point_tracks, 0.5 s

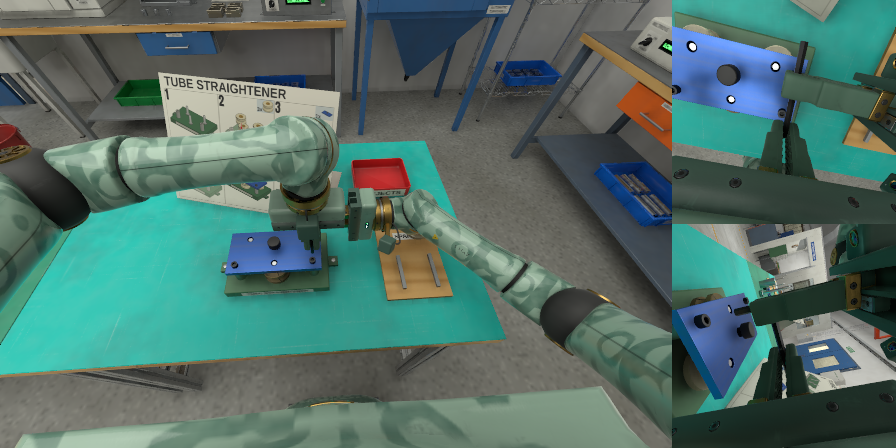R -49 -11 521, -100 6 -4, 0 -59 -81, 6. L -45 34 492, -1 59 81, 100 -4 5, 6. Base. Head -4 54. Camera 554, 0 -59 -81
0: (371.1, 214.0, 0.526)
1: (310.4, 221.6, 0.532)
2: (309.4, 213.4, 0.510)
10: (305.9, 198.0, 0.395)
11: (317.7, 241.0, 0.493)
12: (303.8, 241.6, 0.492)
base: (0.000, 0.000, 0.000)
head: (-0.068, 0.943)

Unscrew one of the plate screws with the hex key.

0: (373.0, 214.1, 0.526)
1: (312.7, 224.6, 0.540)
2: (311.0, 210.2, 0.502)
10: (306.1, 198.1, 0.395)
11: (316.6, 241.1, 0.493)
12: (305.4, 241.6, 0.492)
base: (0.000, 0.000, 0.001)
